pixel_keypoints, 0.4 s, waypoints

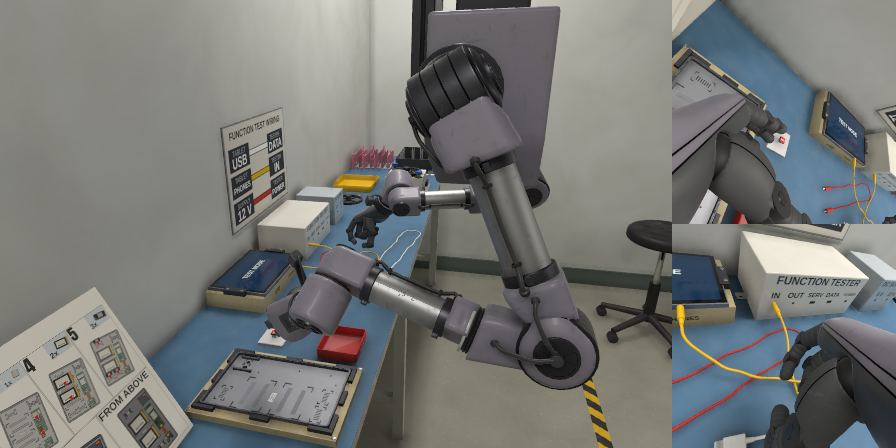R 69 66 1400, -17 97 15, -52 -22 83, 14, tips 16 26 108, 23 66 109, 5 43 74, -11 40 66, -27 38 59. L -68 139 927, 24 -12 96, 80 -53 -27, 96, tips 15 12 123, 26 -105 124, 5 -106 125, -16 -106 122, -40 -102 103. Base. Camera 1440, -3 -94 -35

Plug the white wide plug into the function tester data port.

R532484493531547493523544485t500501500i500501500m500500500r500500500l500500499 L441636500t500500500 B500500500
